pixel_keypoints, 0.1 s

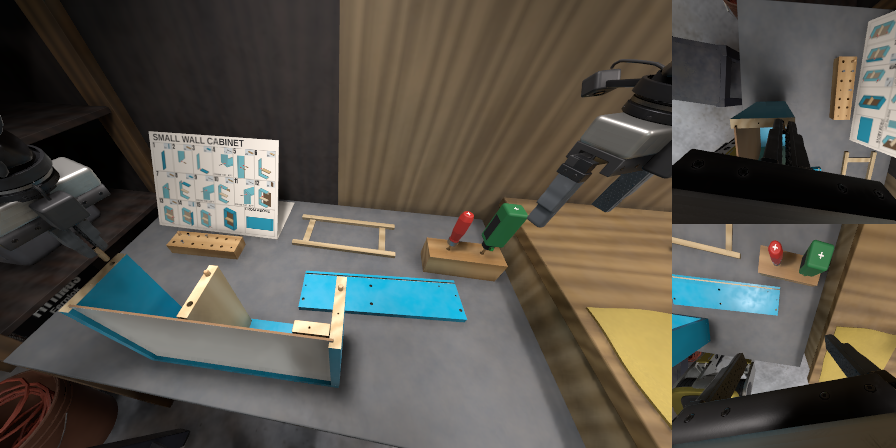R 330 -21 310, 0 72 70, 97 -18 18, 109. L -376 33 344, -16 65 74, 35 -66 66, 6. Base. Head 0 44. Camera 541, 0 -72 -70

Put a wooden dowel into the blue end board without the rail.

L190443511264527502250540514 B500500500
